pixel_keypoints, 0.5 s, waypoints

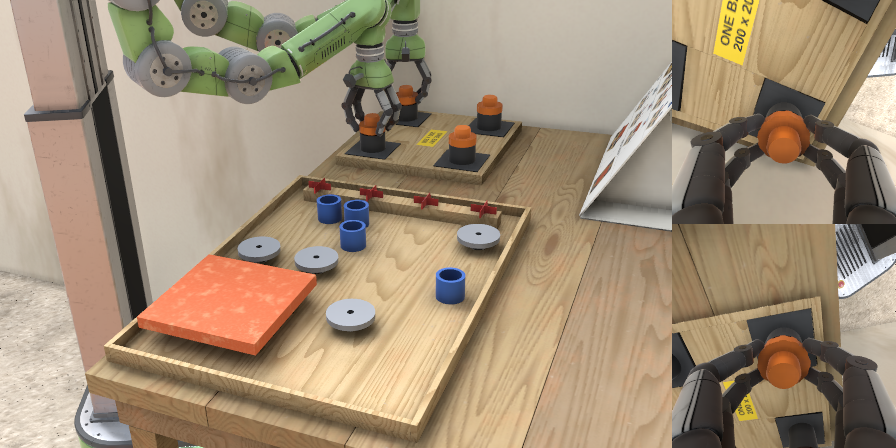R 79 -216 1804, 5 89 45, -83 -22 52, 42, tips 18 -29 146, 18 29 146, -18 29 147, -18 -30 146. L 167 -307 1967, 5 89 46, -99 0 10, 42, tips 19 29 146, 18 -29 146, -18 -29 146, -18 29 146. Base. Camera 1515, -5 -89 -46

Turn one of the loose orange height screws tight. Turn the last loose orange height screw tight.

R534273500537358498534346503t500510497i500486497m500484496r500516496 L568234501563304509573312492t500490497i500515496m500514497r500485496
